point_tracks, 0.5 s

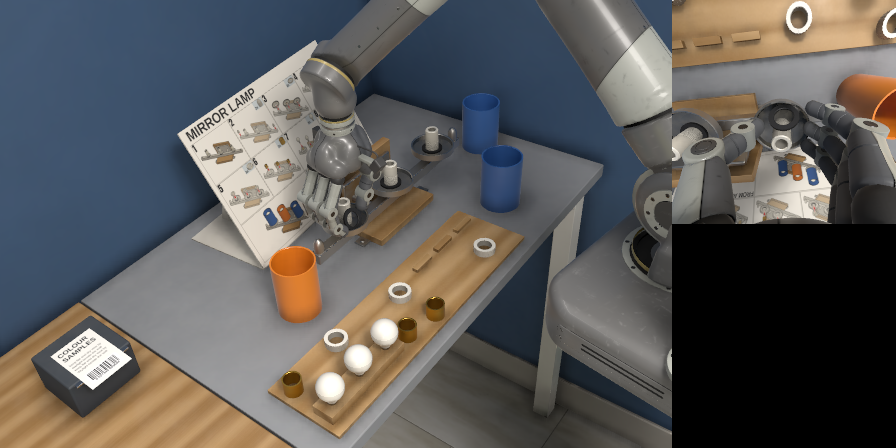R 19 -26 1370, 9 78 62, -74 47 -48, 53, tips 0 -39 176, 30 36 178, 0 37 178, -30 37 178. Base. Camera 948, -9 -78 -62
0: (339.6, 154.0, 1.296)
1: (359.6, 199.9, 1.388)
2: (330.3, 218.1, 1.353)
3: (0.000, -0.039, 0.176)
4: (0.030, 0.036, 0.178)
5: (0.000, 0.037, 0.178)
6: (-0.030, 0.037, 0.178)
base: (0.000, 0.000, 0.000)

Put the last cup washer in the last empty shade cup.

0: (344.6, 156.9, 1.289)
1: (361.0, 201.7, 1.385)
2: (338.5, 222.9, 1.341)
4: (0.030, 0.037, 0.178)
